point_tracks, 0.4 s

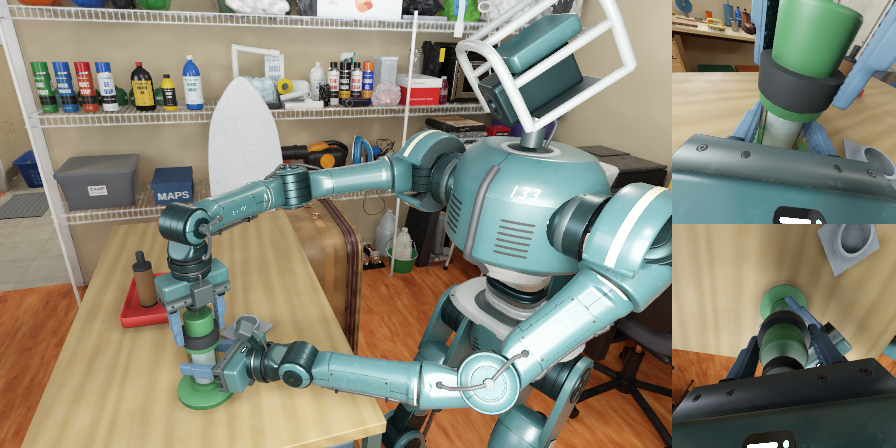R -244 189 740, -3 91 42, 76 -26 60, 65. L -259 249 772, -94 4 32, 28 -40 87, 55. Base. Camera 628, 2 -91 -42
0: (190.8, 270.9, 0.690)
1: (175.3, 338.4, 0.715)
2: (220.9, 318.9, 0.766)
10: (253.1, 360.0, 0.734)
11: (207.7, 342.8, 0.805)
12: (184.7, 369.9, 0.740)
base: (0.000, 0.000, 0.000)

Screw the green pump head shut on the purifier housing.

0: (190.1, 270.6, 0.691)
1: (178.4, 325.4, 0.747)
2: (218.0, 330.7, 0.736)
10: (252.9, 362.2, 0.734)
11: (206.1, 347.1, 0.801)
12: (186.2, 371.1, 0.744)
